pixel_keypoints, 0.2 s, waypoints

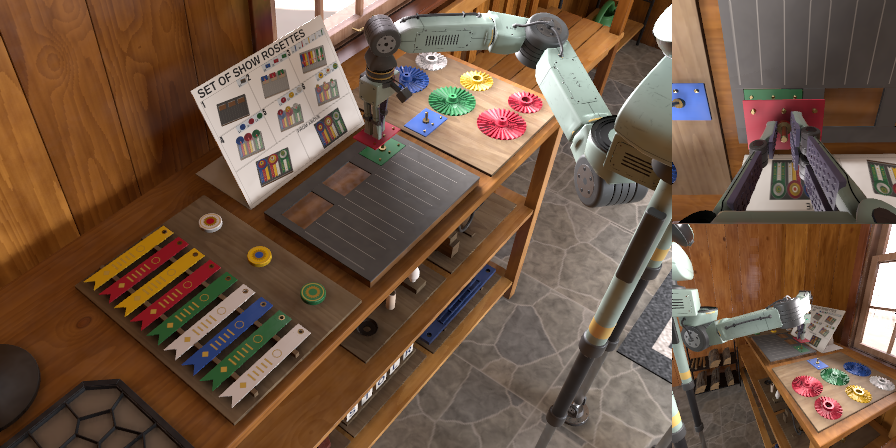R 98 -233 1647, 0 69 72, -66 54 -52, 16. Base. Camera 1132, 0 -69 -72

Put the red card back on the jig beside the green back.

R525311478527370478520378480
